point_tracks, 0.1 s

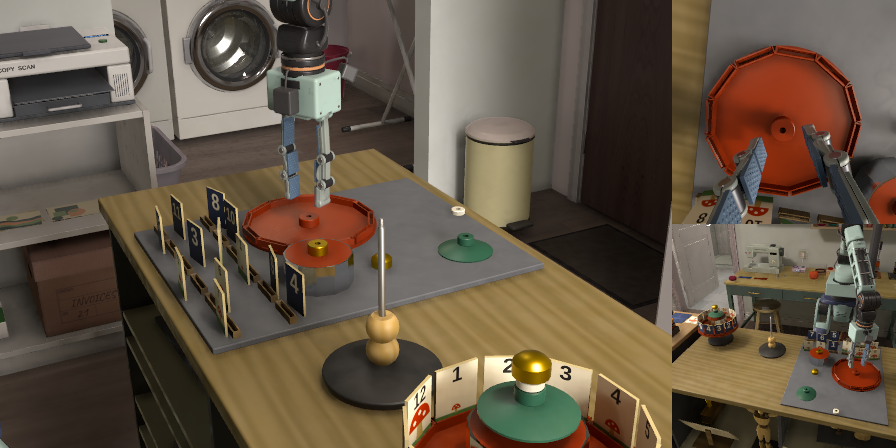R -44 -55 1383, 2 92 40, 79 23 -56, 46. Base. Camera 582, -3 -91 -40
0: (303.5, 110.9, 1.336)
1: (289.4, 182.5, 1.402)
2: (322.9, 191.5, 1.365)
base: (0.000, 0.000, 0.000)

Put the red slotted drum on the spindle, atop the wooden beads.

0: (304.4, 117.5, 1.342)
1: (290.4, 188.5, 1.409)
2: (323.8, 197.6, 1.372)
